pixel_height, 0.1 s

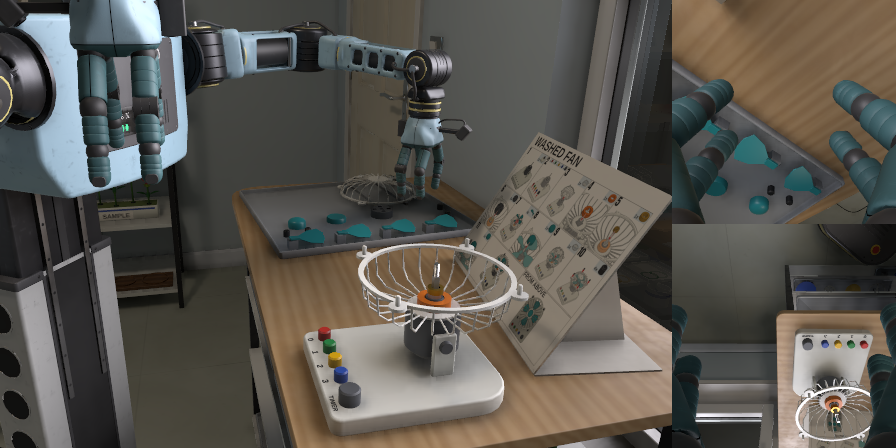R -174 112 486, 0 100 0, -25 -1 97, 112, tips 19 -66 131, 19 66 131, -19 66 131, -19 -66 131. L 165 315 1081, -1 100 -1, -50 -1 -87, 59, tips 19 37 131, 19 -38 131, -19 -39 131, -19 39 131. Base. Camera 483, 0 34 94, 100 -1 0

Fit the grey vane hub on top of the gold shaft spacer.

R130147371500500500500i500500500 L407183145501476500495t500498500i500503500m500504500r500496500
